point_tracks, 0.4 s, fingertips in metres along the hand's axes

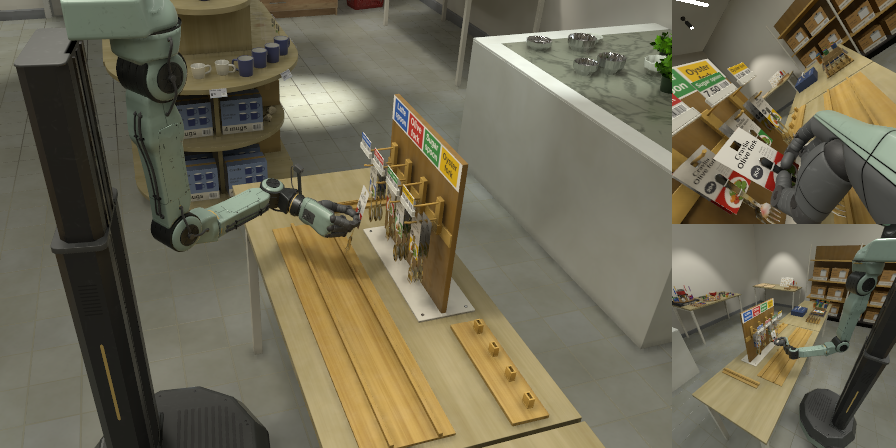R 64 -17 1864, 93 7 35, 25 58 -77, 0, tips 22 44 129, 25 67 130, 8 54 76, -14 52 68. Base. Camera 1201, 2 -83 -55
0: (317.5, 214.1, 1.821)
1: (356.4, 215.1, 1.871)
2: (358.4, 219.1, 1.856)
3 thumb: (0.022, 0.044, 0.129)
4 index: (0.025, 0.067, 0.130)
5 middle: (0.008, 0.054, 0.076)
6 ring: (-0.014, 0.052, 0.068)
base: (0.000, 0.000, 0.000)

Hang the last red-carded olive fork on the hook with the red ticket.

0: (324.9, 212.7, 1.842)
1: (364.7, 205.0, 1.876)
2: (366.8, 209.0, 1.861)
3 thumb: (0.023, 0.049, 0.126)
4 index: (0.026, 0.063, 0.128)
